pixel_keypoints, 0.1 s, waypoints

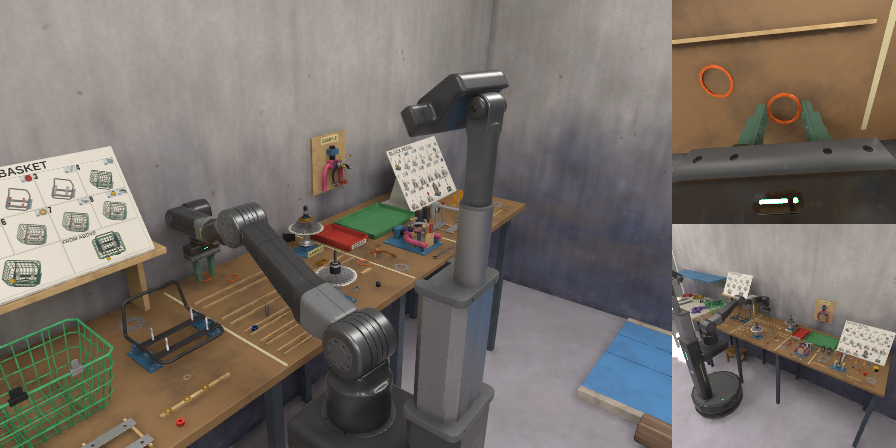R -435 170 1652, 1 93 38, -65 29 -70, 42. Base. Camera 812, -1 -93 -38

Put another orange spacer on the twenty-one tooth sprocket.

R387496464398545463384553466 B500500500
